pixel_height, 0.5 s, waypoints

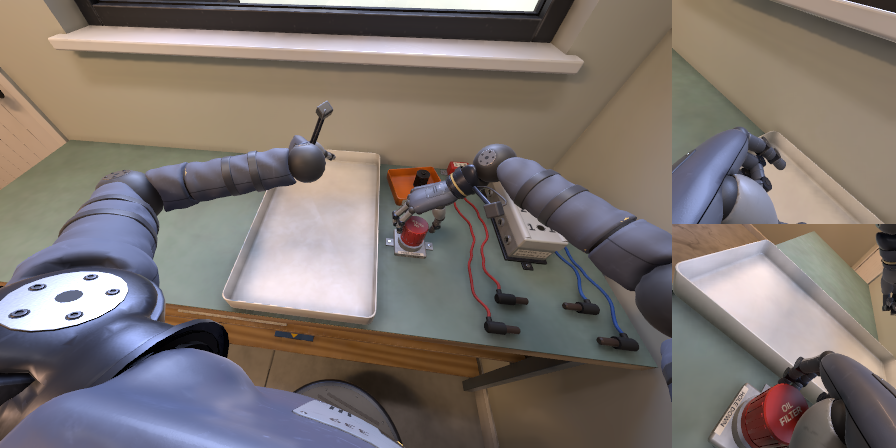R 203 501 391, 0 100 0, -100 0 7, 66, tips 15 6 125, 23 88 126, 6 87 126, -10 40 66, -22 39 60. L -43 406 580, 47 62 63, 80 0 -59, 40, tips 15 -9 125, 15 -84 125, 6 -44 74, -10 -40 66, -21 -40 59. Base. Head 26 51. Camera 577, 0 78 63, 100 0 0

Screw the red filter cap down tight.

R415227077501425500499t500500500m500500500r500500500l500500500 L319151170500500500499i499499500m500500500r500500499l500500500 B500500500
